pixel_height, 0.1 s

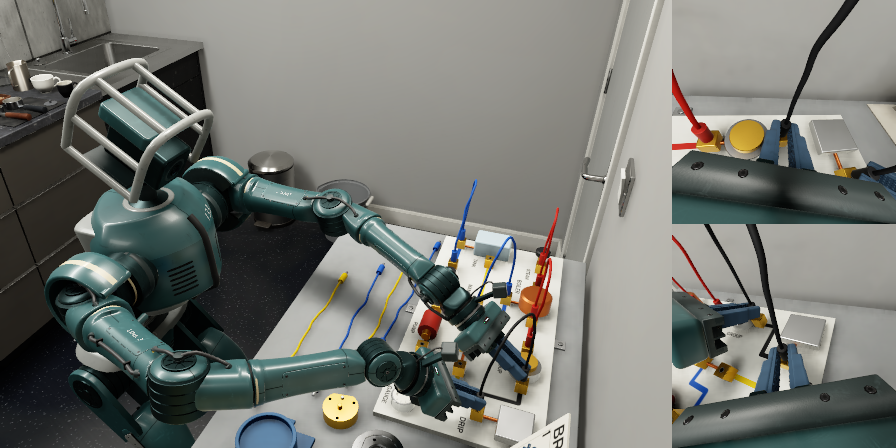R 226 783 654, 82 56 11, 14 0 -99, 12. L 322 785 719, 67 53 -51, -60 -1 -80, 12. Base. Camera 844, -1 54 84, 100 2 0

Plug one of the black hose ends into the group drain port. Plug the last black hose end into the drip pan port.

R473414025499501509488 L518381026504500505488 B500500500
